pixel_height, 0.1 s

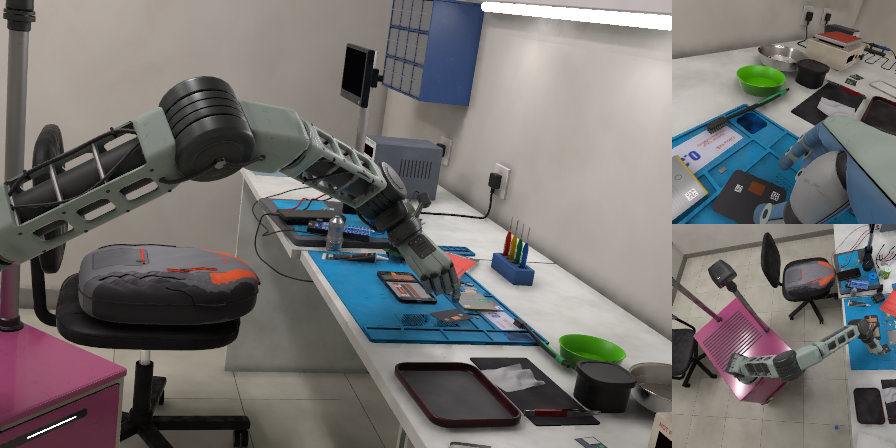R 255 467 1424, 42 87 27, 53 1 -85, 23, tips 13 15 105, 13 64 105, 6 36 62, -8 34 55, -18 33 50. Camera 521, 3 25 97, 99 -13 0

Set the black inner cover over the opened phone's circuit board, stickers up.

R450298040500499500500t500500500i500500500m500500500r500500500l501500500
